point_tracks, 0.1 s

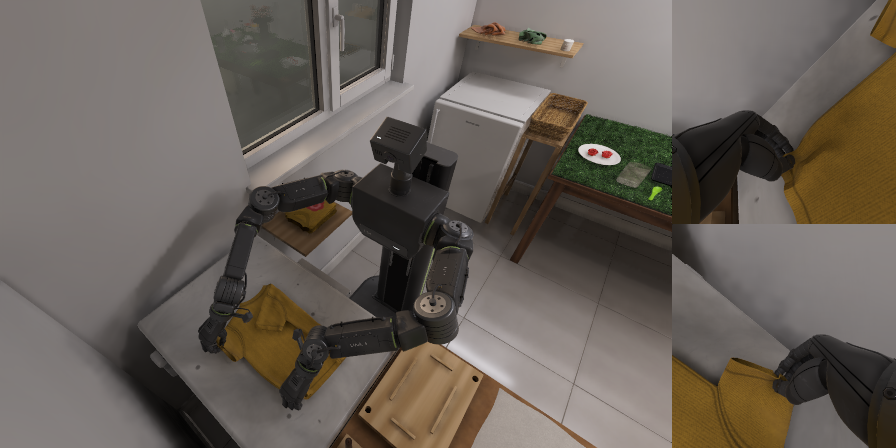R -343 360 963, 3 69 72, -68 54 -49, 1, tips 13 35 103, 18 48 104, 4 48 104, -11 44 102, -23 46 91. L -114 465 892, 3 69 72, 68 -54 50, 1, tips 13 -36 102, 17 -49 105, 4 -50 105, -10 -46 102, -23 -48 92. Base. Camera 1843, -3 -69 -72
0: (206.0, 326.3, 0.876)
1: (221.8, 342.5, 0.968)
2: (215.9, 347.5, 0.958)
3: (0.013, 0.035, 0.103)
4: (0.018, 0.048, 0.104)
5: (0.004, 0.048, 0.104)
6: (-0.011, 0.044, 0.102)
7: (-0.023, 0.046, 0.091)
10: (287.5, 377.6, 0.806)
11: (296.0, 390.0, 0.898)
12: (290.3, 396.2, 0.887)
13: (0.013, -0.036, 0.102)
14: (0.017, -0.049, 0.105)
15: (0.004, -0.050, 0.105)
16: (-0.010, -0.046, 0.102)
17: (-0.023, -0.048, 0.092)
base: (0.000, 0.000, 0.000)

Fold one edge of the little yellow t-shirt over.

0: (212.0, 315.0, 0.873)
1: (226.0, 333.3, 0.964)
2: (220.1, 338.2, 0.953)
3: (0.013, 0.040, 0.101)
4: (0.018, 0.043, 0.103)
5: (0.004, 0.046, 0.104)
10: (291.4, 371.7, 0.807)
11: (298.0, 386.4, 0.896)
12: (292.5, 392.2, 0.885)
13: (0.013, -0.039, 0.101)
14: (0.017, -0.045, 0.104)
15: (0.004, -0.047, 0.104)
16: (-0.010, -0.045, 0.102)
